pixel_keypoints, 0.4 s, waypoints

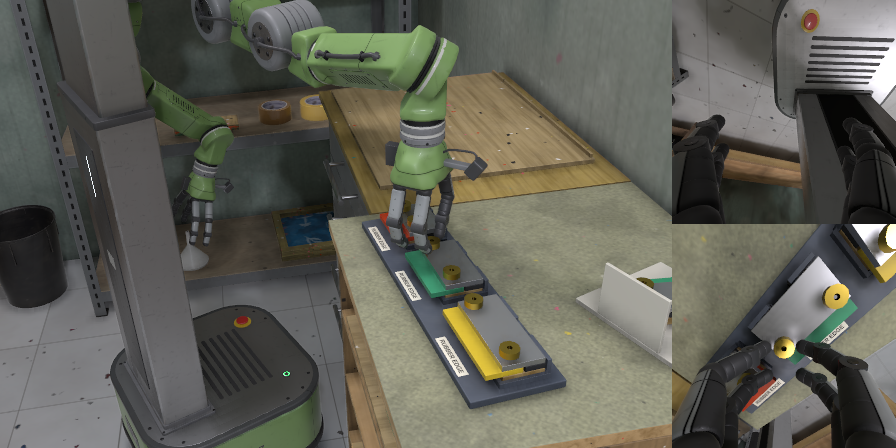R 122 15 1032, 5 86 51, -51 46 -73, 26, tips 19 -21 146, 18 21 147, -18 21 147, -18 -21 146. L -376 11 1834, -31 91 27, 53 41 -75, 126, tips 18 74 147, 18 -74 147, -18 -74 147, -18 74 147. Base. Camera 1465, -5 -86 -50

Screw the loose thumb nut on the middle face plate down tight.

R583404498586506498579528498t500500500i500500500m500500500r500500500 L365440500 B500500500
